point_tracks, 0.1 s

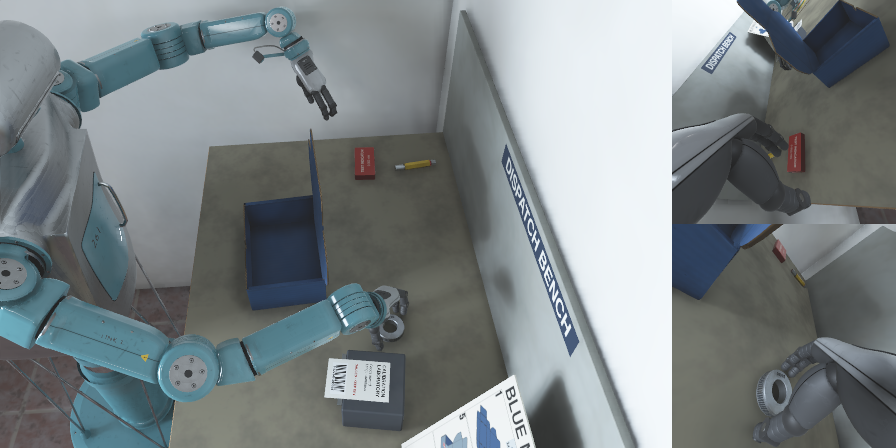R 109 209 1166, 25 71 66, 46 -69 56, 79, tips 15 0 124, 21 94 125, 4 94 125. L -43 -296 1437, 21 56 81, -56 -60 56, 62, tips 15 -8 124, 21 -86 126, 4 -85 125. Base. Camera 1046, -3 -65 -76
0: (376.7, 287.9, 1.087)
1: (378.1, 344.6, 1.138)
2: (397.9, 306.4, 1.194)
3: (0.015, 0.000, 0.124)
4: (0.021, 0.094, 0.125)
5: (0.004, 0.094, 0.125)
10: (306.3, 68.8, 1.341)
11: (309.3, 97.8, 1.460)
12: (327.2, 113.7, 1.414)
13: (0.015, -0.008, 0.124)
14: (0.021, -0.086, 0.126)
15: (0.004, -0.085, 0.125)
base: (0.000, 0.000, 0.000)

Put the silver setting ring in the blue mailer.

0: (376.7, 287.9, 1.087)
1: (379.1, 342.6, 1.141)
2: (397.0, 308.2, 1.191)
3: (0.015, 0.006, 0.124)
4: (0.021, 0.088, 0.125)
5: (0.004, 0.089, 0.125)
10: (306.2, 68.8, 1.341)
11: (309.2, 97.7, 1.460)
12: (327.2, 113.7, 1.414)
15: (0.004, -0.086, 0.125)
